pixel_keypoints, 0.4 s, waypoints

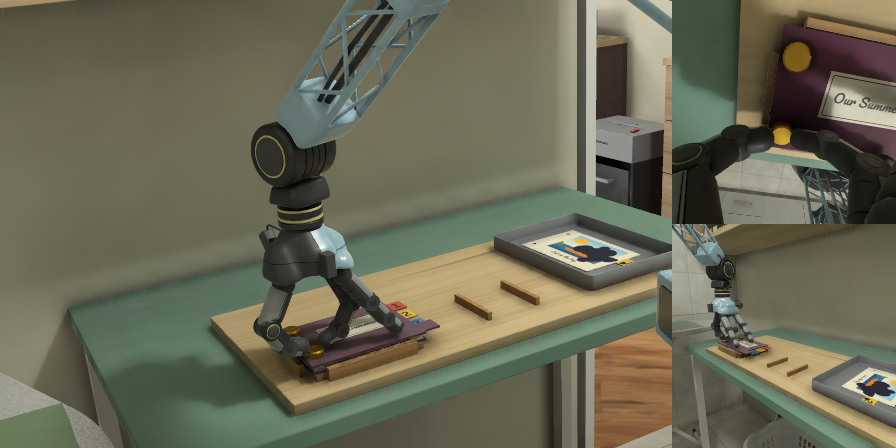R -29 168 1167, 9 95 30, 83 -24 50, 15, tips 0 -22 158, 30 126 155, 0 16 160, -30 117 164. Camera 574, -9 -95 -31

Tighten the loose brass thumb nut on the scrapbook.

R468562497470684507485683489t500507496i500500500m500486492r500505496
